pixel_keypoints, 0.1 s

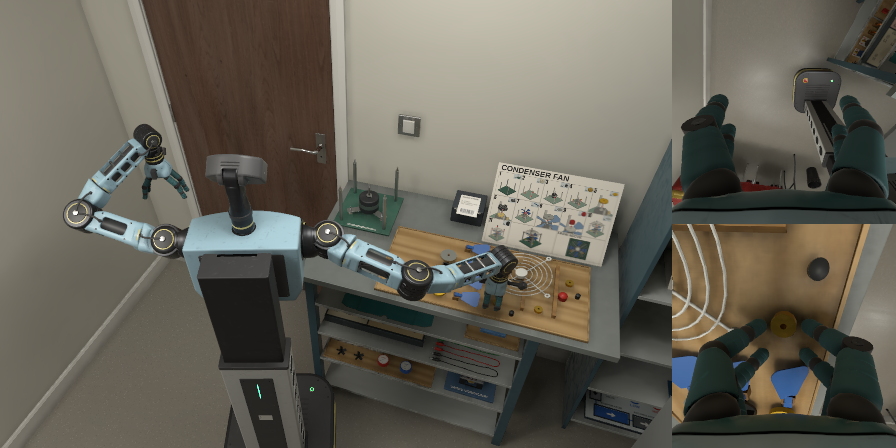R 518 254 1788, 6 67 74, -29 72 -63, 35, tips 19 -25 131, 19 26 131, -19 26 131, -19 -26 131. L -575 -108 1811, 3 73 68, 100 -1 -3, 112, tips 19 66 131, 19 -66 131, -19 -66 131, -19 66 131. Base. Camera 1457, -4 -73 -69

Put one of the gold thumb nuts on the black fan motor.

R659582501654601503652625499t500500500i500501501m500500500r500500500 L321408500r500500500 B500500500
